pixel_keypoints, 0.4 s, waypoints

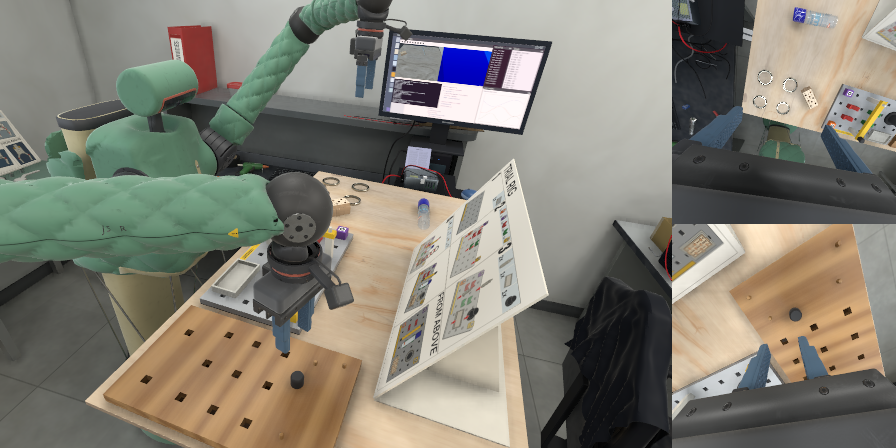R -62 160 534, -7 85 52, -55 40 -73, 40. L 75 -353 938, -7 85 52, -27 49 -83, 110. Base. Camera 1581, 6 -85 -52

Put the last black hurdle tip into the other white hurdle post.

R463613462475686467448728464 L533219500 B500500500
